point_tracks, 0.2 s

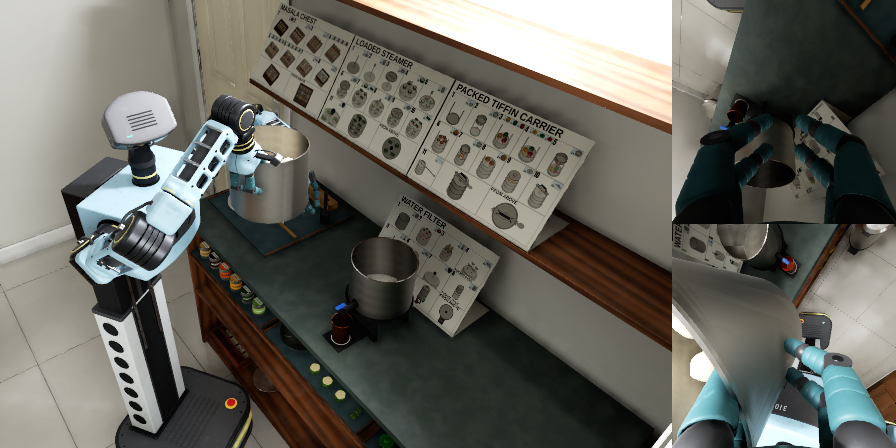R -195 -89 1248, 5 60 80, -32 77 -55, 0, tips 18 -7 129, 19 7 131, -19 8 131, -19 -5 130. L -83 -54 1646, 24 82 52, 33 -57 75, 23, tips 18 20 131, 19 -19 131, -19 -20 131, -19 20 131. Base. Camera 1317, 5 -78 -62
0: (242.0, 148.8, 1.152)
1: (253.5, 182.0, 1.253)
2: (250.0, 188.2, 1.242)
3: (0.018, -0.007, 0.129)
4: (0.019, 0.007, 0.131)
5: (-0.019, 0.008, 0.131)
6: (-0.019, -0.005, 0.130)
10: (297.6, 171.8, 1.584)
11: (310.7, 201.9, 1.662)
12: (305.6, 209.4, 1.630)
13: (0.018, 0.020, 0.131)
14: (0.019, -0.019, 0.131)
15: (-0.019, -0.020, 0.131)
16: (-0.019, 0.020, 0.131)
base: (0.000, 0.000, 0.000)

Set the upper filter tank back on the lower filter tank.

0: (240.2, 148.6, 1.146)
1: (252.7, 180.3, 1.250)
2: (249.3, 186.8, 1.239)
3: (0.018, 0.018, 0.111)
4: (0.020, -0.034, 0.096)
5: (-0.019, -0.033, 0.097)
6: (-0.019, 0.033, 0.097)
10: (297.2, 171.7, 1.584)
11: (310.4, 201.7, 1.662)
12: (305.2, 209.3, 1.630)
15: (-0.019, -0.021, 0.131)
base: (0.001, -0.001, 0.015)
